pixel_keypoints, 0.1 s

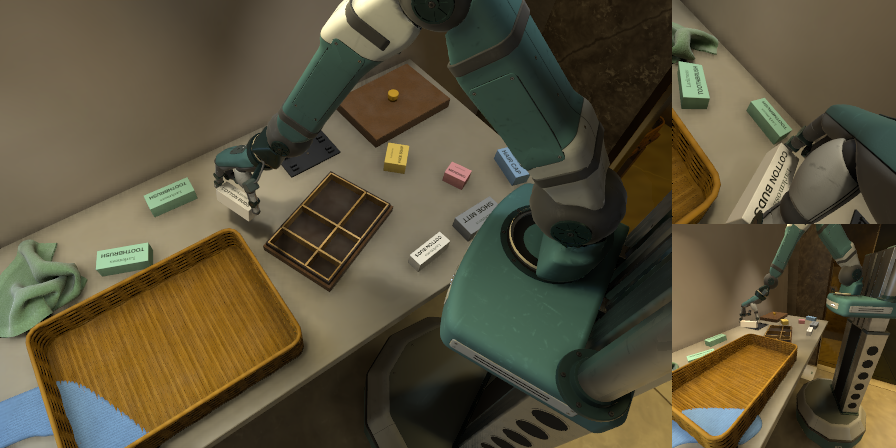R -198 -58 944, -12 66 75, -80 -51 32, 62, tips 16 -7 124, 15 96 127, 6 44 66. Base. Camera 1704, 0 -55 -84

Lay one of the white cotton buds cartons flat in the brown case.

R430395509445474515419451509t499505501i500500500m500500500 B500500500
